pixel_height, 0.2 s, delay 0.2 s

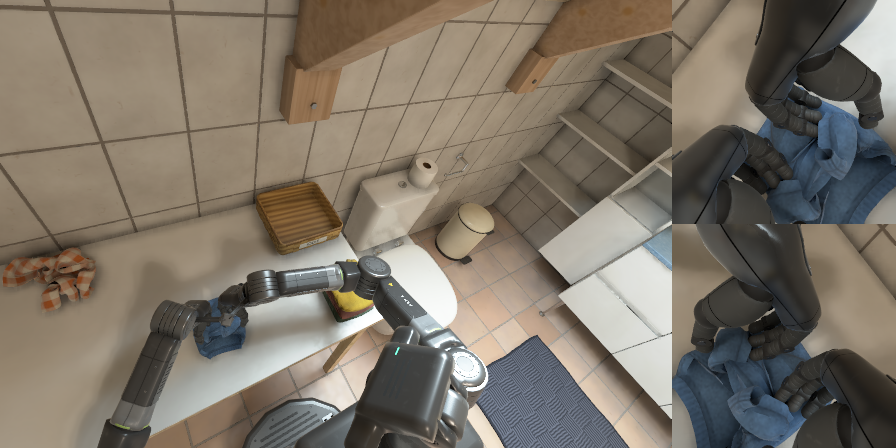R -68 940 372, 15 97 -21, -81 24 53, 40, tips 15 19 124, 21 74 125, 4 74 126, -12 75 122, -28 77 110. L -145 943 331, 10 97 -24, 4 -24 -97, 40, tips 15 -20 124, 21 -74 126, 4 -75 125, -12 -75 122, -28 -77 109. Base. Camera 994, 18 76 62, 97 -23 0

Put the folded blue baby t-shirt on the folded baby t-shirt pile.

R236323054498500497501t500500500i500499500m500499500r500500500l500500500 L204336050497500500501t500500500i500500500m500501500r500500500l500501500 B500500500
